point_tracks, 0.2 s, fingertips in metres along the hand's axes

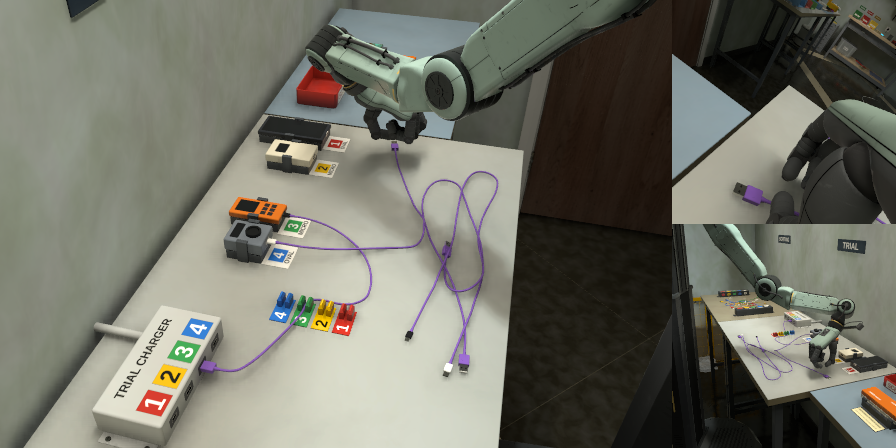R 127 -177 1408, 7 71 70, 99 3 -13, 5, tips 22 39 129, 24 74 131, 8 52 89, -13 48 80. Base. Camera 1620, 1 -78 -62
0: (394.5, 91.5, 1.324)
1: (389.2, 139.5, 1.410)
2: (400.9, 139.7, 1.407)
3 thumb: (0.022, 0.039, 0.129)
4 index: (0.024, 0.074, 0.131)
5 middle: (0.008, 0.052, 0.089)
6 ring: (-0.013, 0.048, 0.080)
base: (0.000, 0.000, 0.000)

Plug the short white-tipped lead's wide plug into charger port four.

0: (394.5, 93.5, 1.328)
1: (389.6, 141.2, 1.414)
2: (401.3, 141.3, 1.410)
5 middle: (0.008, 0.053, 0.089)
